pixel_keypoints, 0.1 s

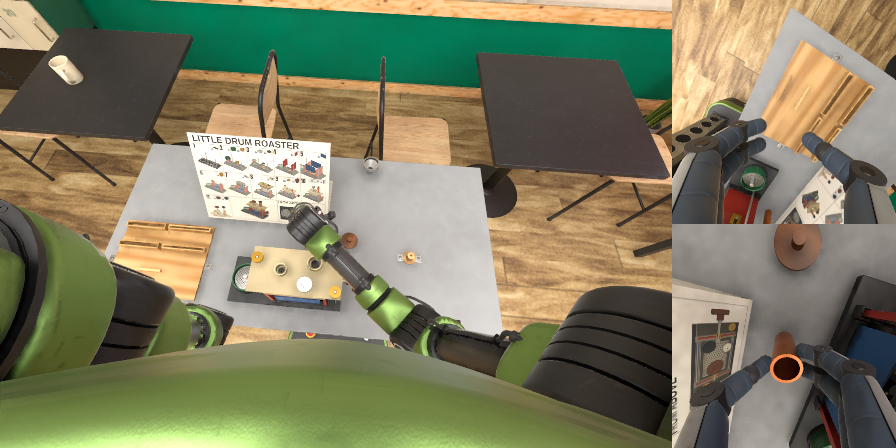R -85 34 894, 0 41 91, 26 88 -40, 24, tips 0 -20 145, 12 21 146, -12 21 147. L -579 98 680, 0 41 91, -32 -86 39, 38, tips 0 28 145, 12 -27 146, -12 -27 146. Base. Camera 896, 0 -41 -91

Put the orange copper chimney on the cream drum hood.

R469487484471506483473519490t500510497i500492498m500490497 L215534500261541502261578498t500500500i500500500m500500500 B500500500
